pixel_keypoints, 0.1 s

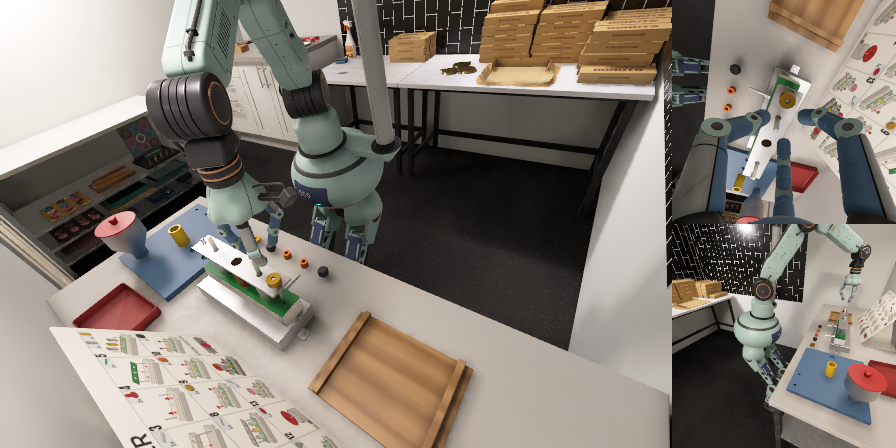R -135 43 539, 16 74 65, -68 57 -47, 37, tips 0 -26 147, 23 13 147, -23 13 147. Base. Camera 1397, -17 -74 -65

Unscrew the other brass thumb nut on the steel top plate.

R403474528441536524414567521t500501500i499500500m500499500 B500500500
